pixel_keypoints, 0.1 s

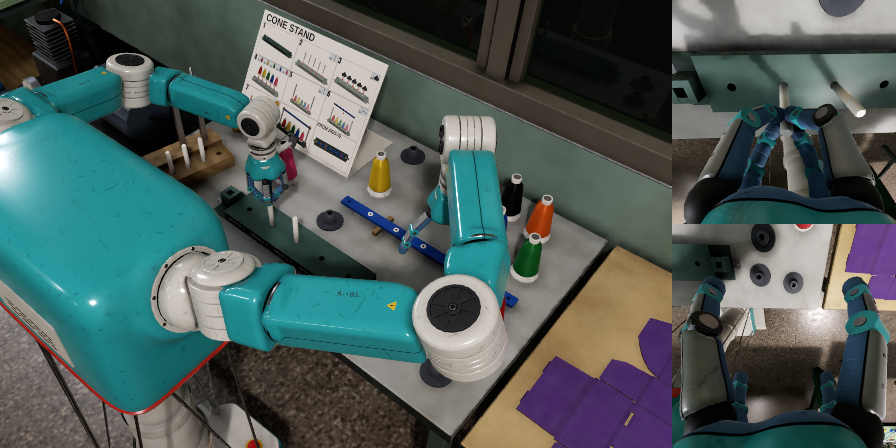R 181 34 1037, 0 70 72, 8 72 -69, 126, tips 0 -73 123, 72 0 123, 0 72 123, -72 0 123. L -150 -60 1442, 2 72 69, 100 -5 2, 5, tips 0 9 121, 6 0 122, 0 -9 122, -12 0 122. Base. Camera 1116, -1 -69 -72

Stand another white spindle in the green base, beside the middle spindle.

R620448500i500500500m500500500r500500500 L427398503436461503428462503t499482487i476501481m496527480r532501474
